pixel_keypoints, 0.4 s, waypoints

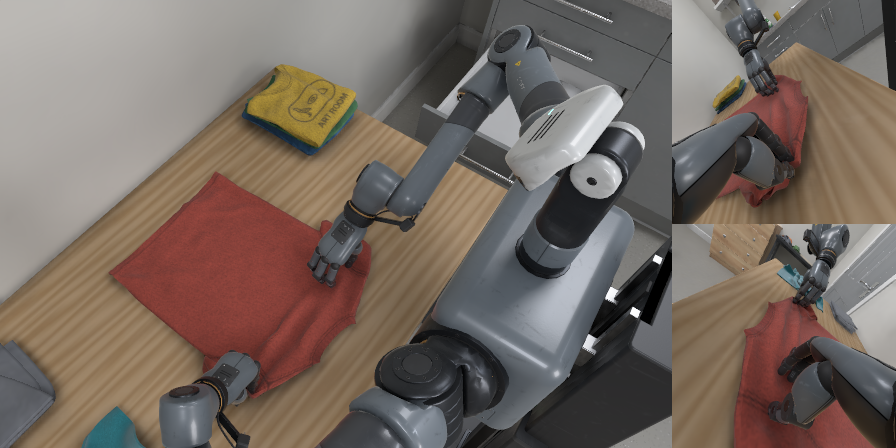R 7 98 1214, -6 55 84, -71 57 -42, 40, tips 17 19 123, 26 76 125, 6 76 124, -15 75 121. L -164 301 1058, -2 51 86, -42 78 -47, 0, tips 16 -38 124, 24 -52 125, 6 -49 124, -13 -47 121. Base. Camera 1864, 4 -55 -83

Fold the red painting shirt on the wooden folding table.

R518531501522564500504586503t500500501i500499501m500501501r500500500 L412719499416755499421740499t507458476i498527486m500512493r499499500 B520500518
